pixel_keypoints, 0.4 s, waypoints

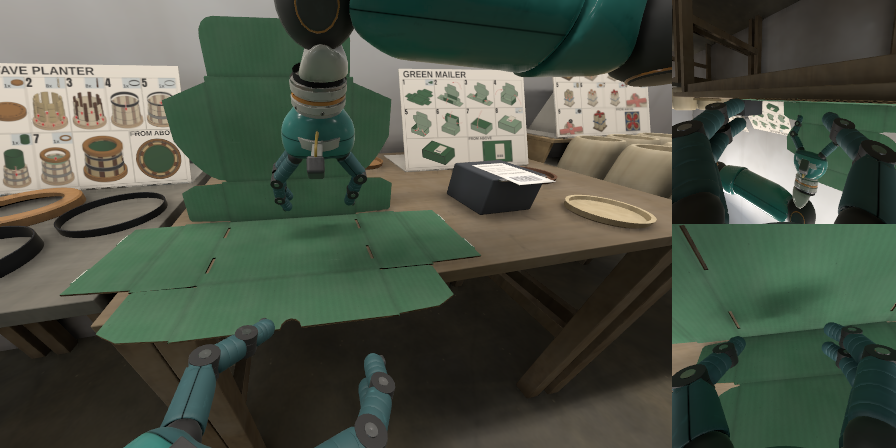R -28 -43 368, -6 61 79, -100 1 -8, 85, tips 0 -52 145, 12 51 147, -12 50 146. L -21 110 185, 37 -13 92, -91 -21 34, 85, tips 0 51 146, 12 -50 146, -12 -51 147. Base. Head -15 31. Camera 994, 0 -86 -52

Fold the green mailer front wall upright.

R478395553512486533448484547t500500500i500500500m500500500 L290933686416697576518796554t500500500i500499500m500500500 E501500
